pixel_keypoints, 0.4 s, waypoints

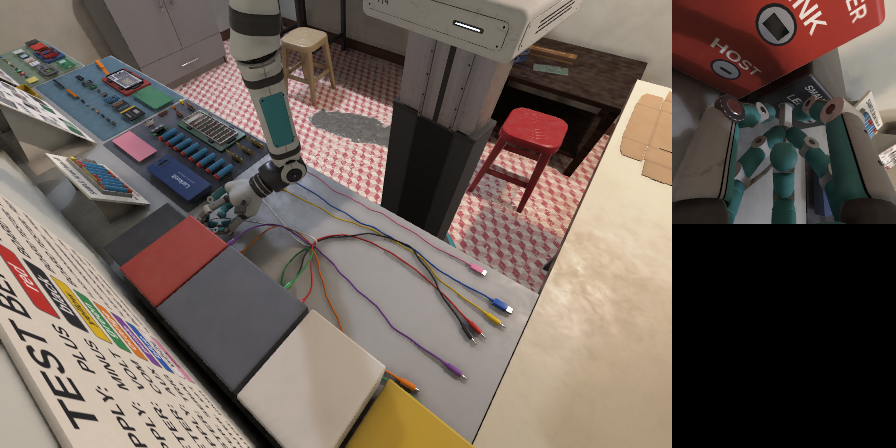R -321 -6 799, -83 55 13, -42 -75 51, 24, tips 0 -29 146, 28 -9 147, 6 8 146, 12 -17 93, -5 -3 144. Base. Camera 669, -3 -60 -80

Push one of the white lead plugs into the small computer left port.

R412455502376502504373487499t500500500i500500500m499498499r500500500l503503499 B500500500
